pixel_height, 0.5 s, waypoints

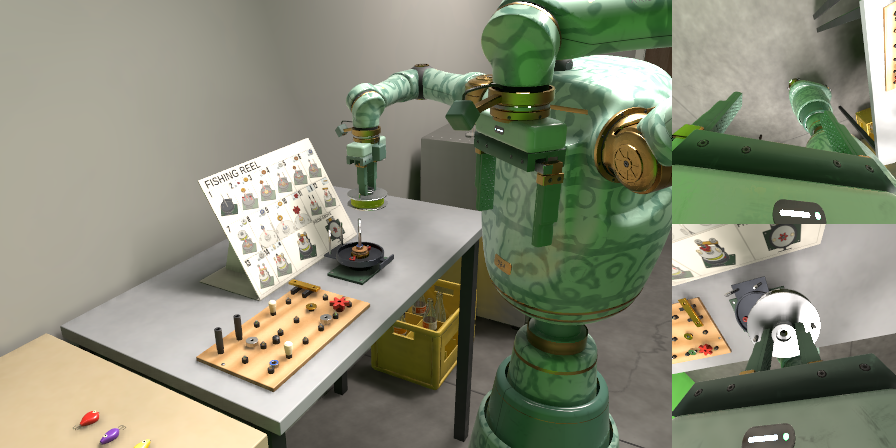R 59 482 1399, 0 100 0, 55 0 84, 32. L 197 269 659, 0 100 0, -30 0 95, 110. Base. Camera 670, -1 38 92, 100 4 0

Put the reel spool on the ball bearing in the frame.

R358203170500500500486 L510216400 B500500500
